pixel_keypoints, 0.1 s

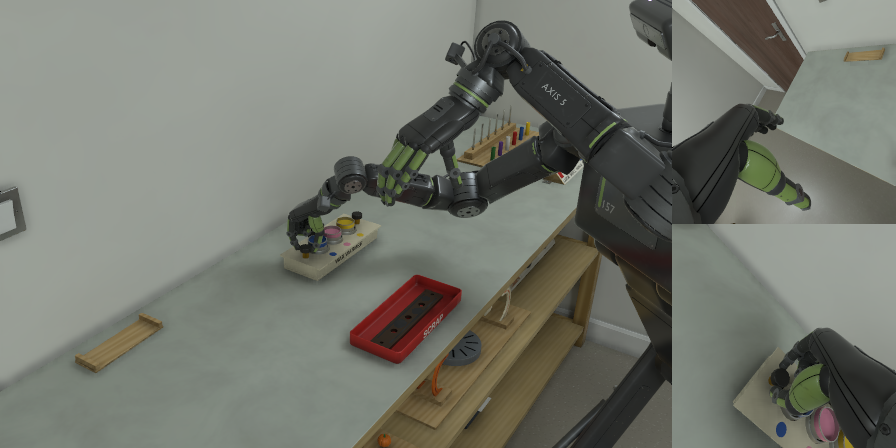R -71 53 1672, 0 88 48, -92 -19 34, 13, tips 15 27 124, 16 67 125, 7 43 70, -9 40 62, -21 40 55. L 124 -55 1051, 0 89 46, 95 -15 29, 96, tips 15 12 123, 21 -106 124, 4 -106 125, -13 -107 122, -28 -104 102. Base. Camera 885, 0 -89 -46

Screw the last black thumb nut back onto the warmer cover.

R469463500474532504463532496t501501500i500498499m499500505r500500504l500499504 L588326500 B500500500
